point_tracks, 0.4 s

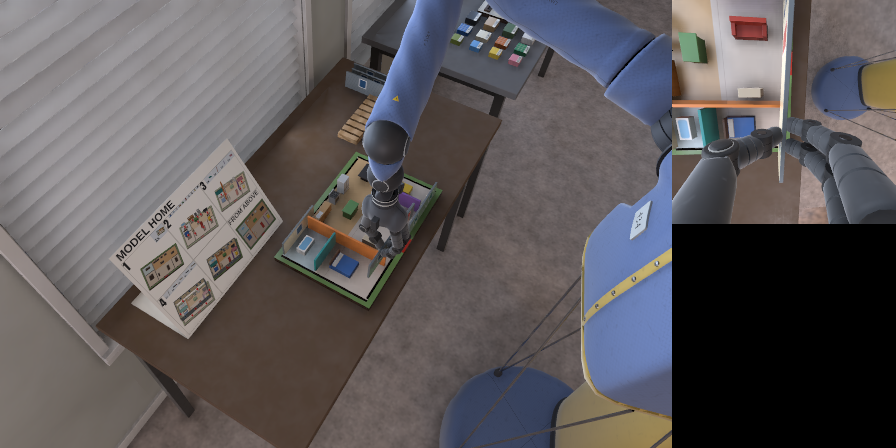R 119 51 1335, 6 59 80, 83 42 -37, 0, tips 0 -12 176, 15 10 178, -15 10 177. Base. Camera 1285, 1 -57 -82
0: (383.6, 214.3, 1.239)
1: (379.6, 241.9, 1.339)
2: (386.6, 245.4, 1.332)
3: (0.000, -0.012, 0.176)
4: (0.015, 0.010, 0.178)
5: (-0.015, 0.010, 0.177)
base: (0.000, 0.000, 0.000)

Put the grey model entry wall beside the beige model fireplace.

0: (382.7, 236.2, 1.275)
1: (379.0, 261.5, 1.375)
2: (386.0, 264.8, 1.368)
3: (0.000, 0.013, 0.162)
4: (0.015, -0.010, 0.168)
5: (-0.015, -0.010, 0.168)
